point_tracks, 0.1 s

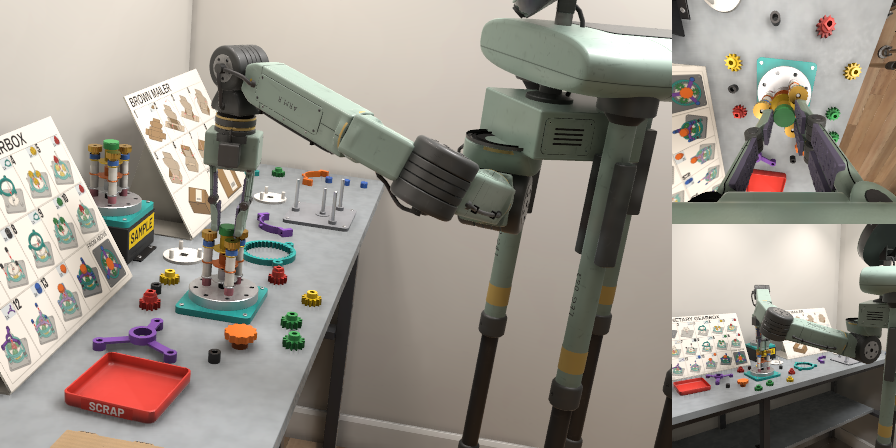R -173 -6 1417, -11 95 31, 99 12 -3, 26. Base. Camera 600, 10 -94 -31
0: (232.7, 146.8, 1.380)
1: (213.0, 217.7, 1.418)
2: (241.5, 221.3, 1.417)
base: (0.000, 0.000, 0.000)

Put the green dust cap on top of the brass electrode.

0: (231.7, 153.6, 1.384)
1: (215.5, 224.6, 1.421)
2: (238.0, 227.3, 1.420)
